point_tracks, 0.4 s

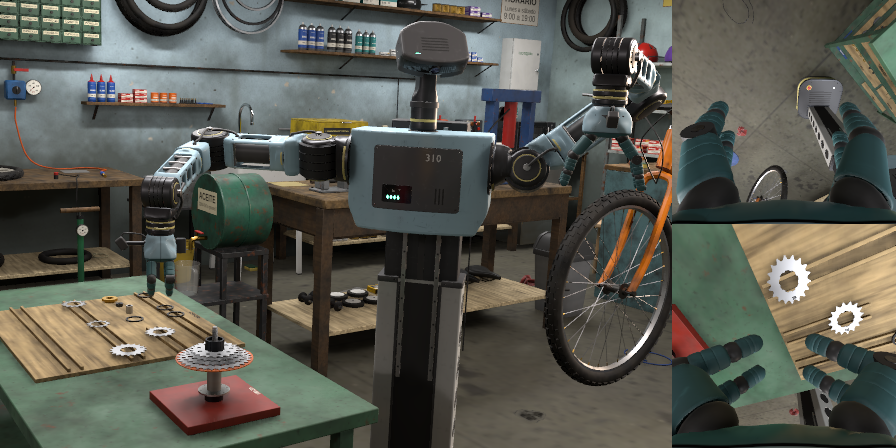R -374 151 1672, -4 98 17, -24 -17 95, 37, tips 19 -26 111, 19 27 112, -19 27 112, -19 -27 112. L 483 -80 1432, -4 98 18, -97 -8 23, 112, tips 19 66 131, 19 -66 131, -19 -66 131, -19 66 131. Base. Camera 595, 4 -98 -17
0: (159.3, 238.6, 1.652)
1: (159.3, 297.6, 1.645)
2: (158.4, 290.7, 1.700)
3: (0.019, -0.026, 0.111)
4: (0.019, 0.027, 0.112)
5: (-0.019, 0.027, 0.112)
6: (-0.019, -0.027, 0.112)
10: (607.3, 112.7, 1.411)
11: (563.0, 176.7, 1.447)
12: (638.8, 181.7, 1.417)
13: (0.019, 0.066, 0.131)
14: (0.019, -0.066, 0.131)
15: (-0.019, -0.066, 0.131)
16: (-0.019, 0.066, 0.131)
base: (0.000, 0.000, 0.000)

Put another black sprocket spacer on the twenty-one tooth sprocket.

0: (165.5, 243.2, 1.763)
1: (166.7, 298.1, 1.760)
2: (164.6, 291.9, 1.809)
3: (0.019, -0.024, 0.109)
4: (0.019, 0.024, 0.109)
5: (-0.019, 0.023, 0.109)
6: (-0.019, -0.024, 0.110)
10: (607.4, 112.7, 1.410)
11: (563.1, 176.7, 1.446)
12: (638.9, 181.7, 1.417)
